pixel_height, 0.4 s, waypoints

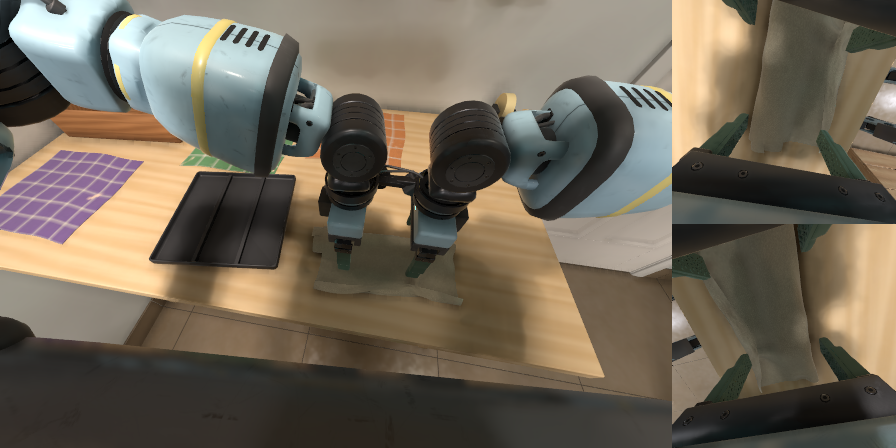R 137 368 212, 1 100 2, 18 -2 98, 95. L 23 368 227, 2 100 1, -18 1 -98, 95. Base. Head 5 55. Camera 431, 0 82 57, 100 0 0

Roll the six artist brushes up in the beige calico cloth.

R410237063500500500500 L349229061500500500500
